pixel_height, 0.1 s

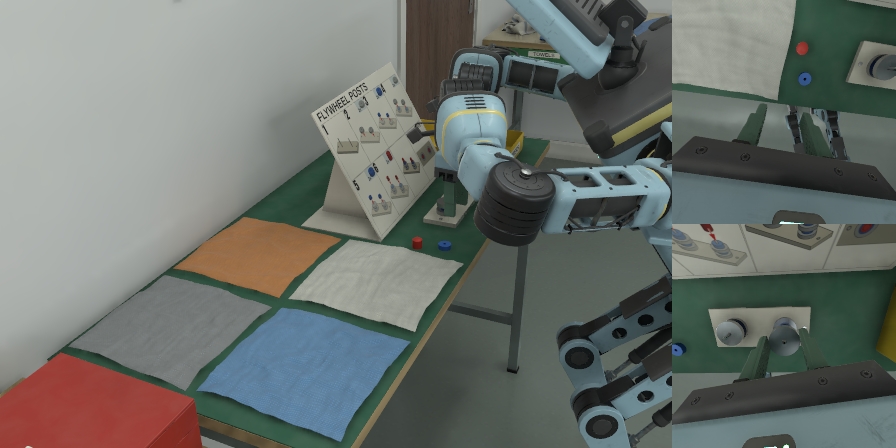R 255 641 1493, -11 99 4, 26 -1 96, 41. L 206 598 1224, -1 100 1, 53 0 85, 47. Base. Camera 721, -2 46 89, 100 4 0

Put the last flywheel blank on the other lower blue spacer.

R458169080500500500495 L455203124 B500500500
